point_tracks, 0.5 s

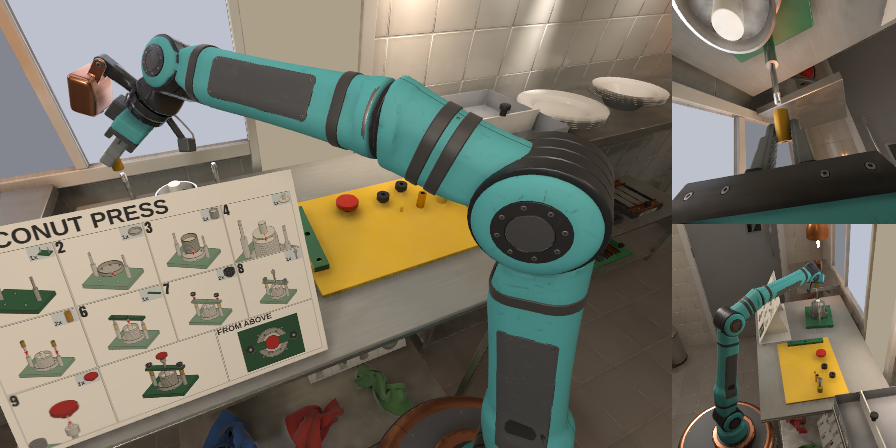R -417 -128 647, -74 53 42, 3 64 -77, 19. Base. Camera 533, 1 -77 -64
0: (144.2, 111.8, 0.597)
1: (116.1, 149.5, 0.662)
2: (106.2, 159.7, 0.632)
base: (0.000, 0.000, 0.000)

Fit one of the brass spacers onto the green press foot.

0: (145.7, 114.1, 0.599)
1: (116.6, 152.5, 0.661)
2: (109.1, 160.5, 0.638)
